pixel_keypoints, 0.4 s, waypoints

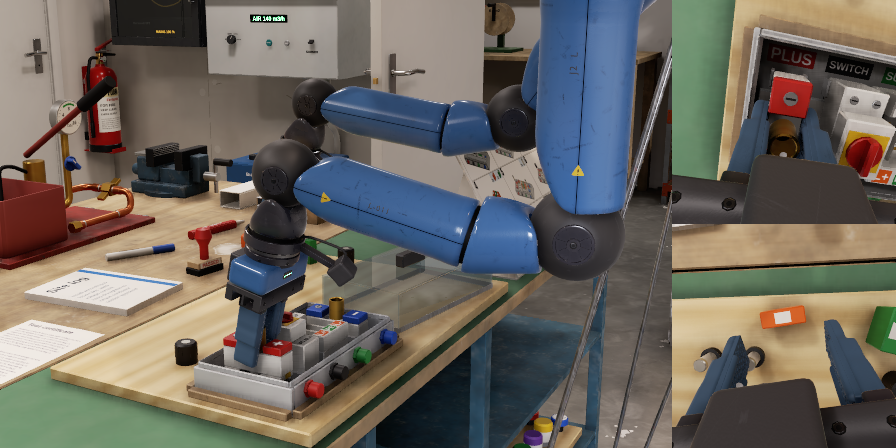R -105 3 1579, -33 87 37, 38 -23 90, 65. L -96 149 1135, -18 92 34, 49 -22 84, 26. Base. Camera 498, -1 -97 -25

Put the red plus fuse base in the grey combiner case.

R458405500 L434553500423685491413693511 B500500500
